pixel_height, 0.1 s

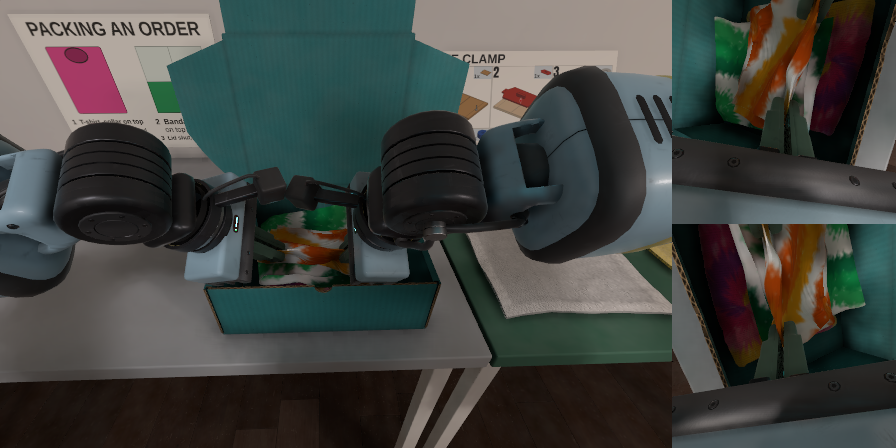R 17 281 298, -25 83 50, -4 -52 85, 3. L -84 280 300, 38 78 49, 3 52 -85, 3. Base. Head 0 38. Camera 370, 0 61 79, 100 0 0

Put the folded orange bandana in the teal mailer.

R349260081500500500497 L273259081500500500497 B500500500
